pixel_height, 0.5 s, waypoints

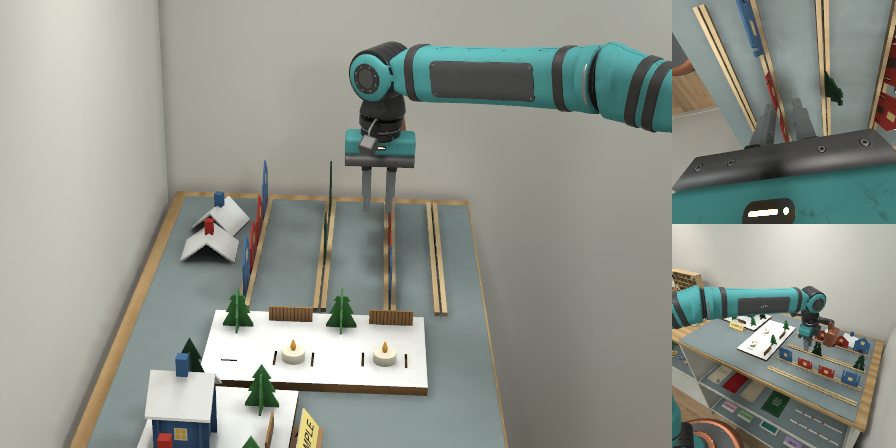R 83 764 1659, 0 100 -1, -100 0 4, 24. Base. Camera 893, 1 44 90, 100 -2 0

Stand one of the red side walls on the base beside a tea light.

R390193100501500500500 B500500500
